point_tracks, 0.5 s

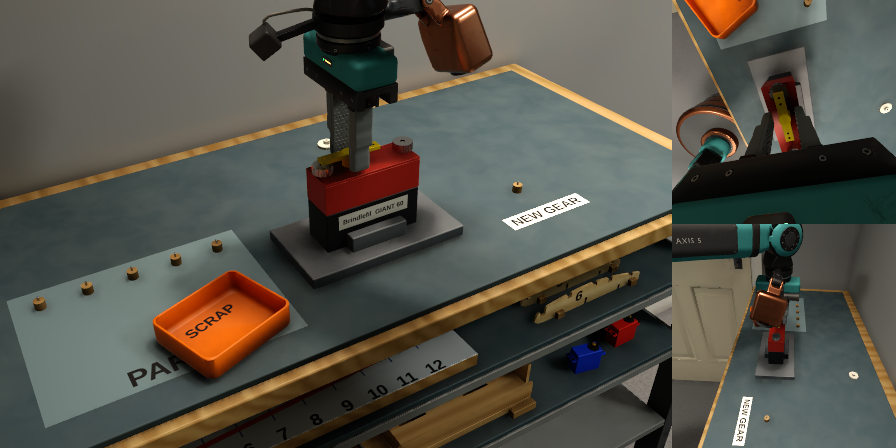R 14 -78 802, 2 83 56, -49 -48 73, 31. Camera 520, -2 -83 -56
0: (347.5, 42.4, 0.735)
1: (360.6, 159.9, 0.784)
2: (336.8, 140.6, 0.821)

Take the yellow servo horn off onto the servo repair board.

0: (347.6, 39.2, 0.733)
1: (353.3, 151.3, 0.793)
2: (344.0, 143.6, 0.808)
